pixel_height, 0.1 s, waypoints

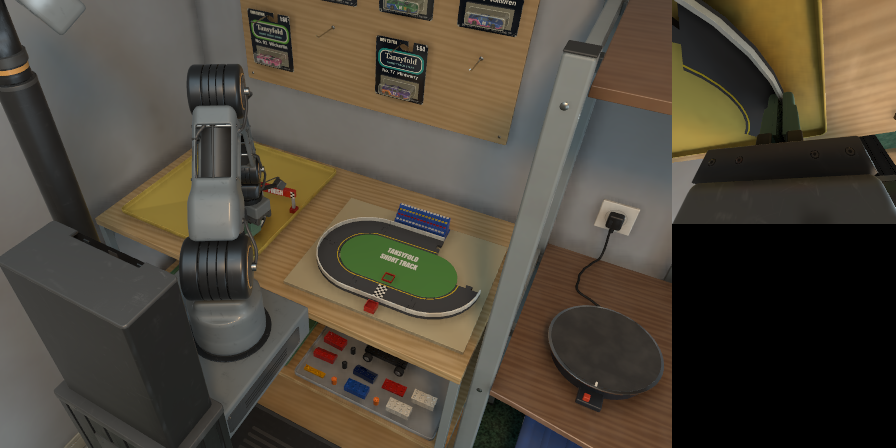R -219 939 1074, 0 100 0, 82 0 -57, 3. Base. Camera 975, 0 65 76, 100 0 0

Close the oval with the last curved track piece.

R251221059501499500501 B501500500
